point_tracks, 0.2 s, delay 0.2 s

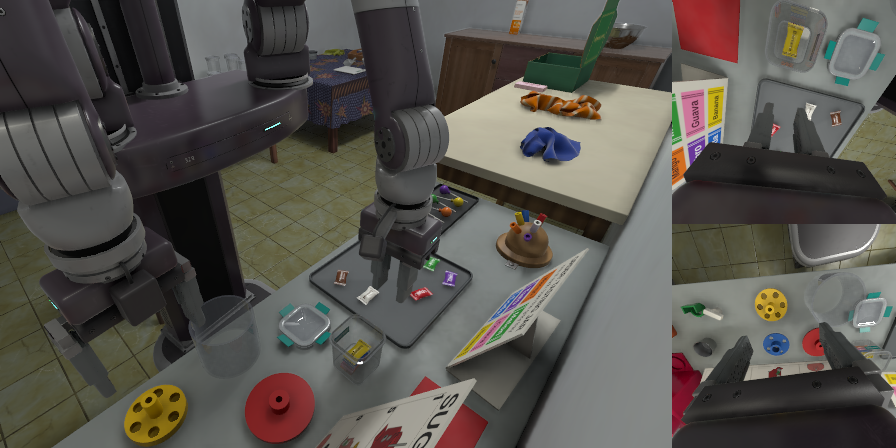R -198 129 381, 0 81 59, 60 -47 64, 94. L 82 89 517, 0 81 58, -77 -37 52, 30. Base. Camera 468, 0 -81 -59
0: (107.8, 259.5, 0.310)
1: (95.1, 383.3, 0.344)
2: (195.7, 309.6, 0.417)
10: (399.7, 215.8, 0.448)
11: (376.9, 276.0, 0.531)
12: (406.2, 291.8, 0.504)
base: (0.000, 0.000, 0.000)

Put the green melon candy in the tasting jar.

0: (107.8, 259.1, 0.310)
1: (94.9, 383.1, 0.344)
2: (195.6, 309.5, 0.418)
10: (429.7, 194.3, 0.517)
11: (405.3, 250.9, 0.599)
12: (433.3, 262.6, 0.575)
